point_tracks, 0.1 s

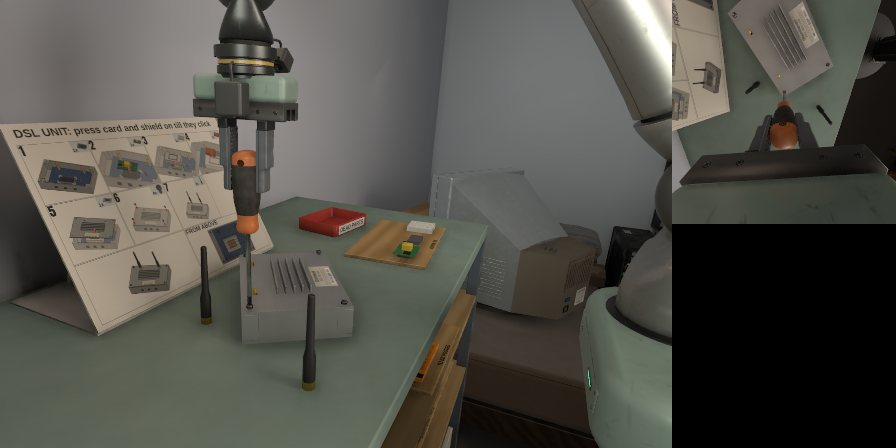R -108 -53 545, -5 96 28, 96 12 -24, 31. Base. Camera 322, 4 -96 -28
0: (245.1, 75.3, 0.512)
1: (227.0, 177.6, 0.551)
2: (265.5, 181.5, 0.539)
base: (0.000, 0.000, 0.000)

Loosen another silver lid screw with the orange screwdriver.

0: (245.2, 78.0, 0.513)
1: (228.3, 182.0, 0.541)
2: (263.5, 182.0, 0.551)
